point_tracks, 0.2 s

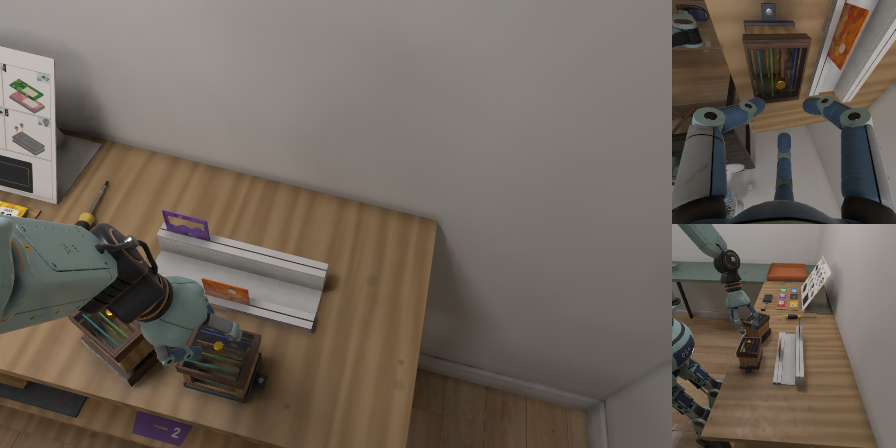R -187 162 756, 26 46 85, 64 -74 20, 50, tips 0 -33 147, 28 17 147, -29 17 146. Base. Camera 1701, 10 -59 -80
0: (165.0, 306.3, 0.654)
1: (192.8, 350.6, 0.749)
2: (225.4, 313.6, 0.763)
3: (0.000, -0.033, 0.147)
4: (0.028, 0.017, 0.147)
5: (-0.029, 0.017, 0.146)
base: (0.000, 0.000, 0.000)

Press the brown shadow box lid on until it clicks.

0: (146.0, 301.3, 0.636)
1: (190.8, 348.0, 0.726)
2: (221.3, 308.0, 0.735)
4: (0.029, 0.017, 0.146)
5: (-0.028, 0.017, 0.146)
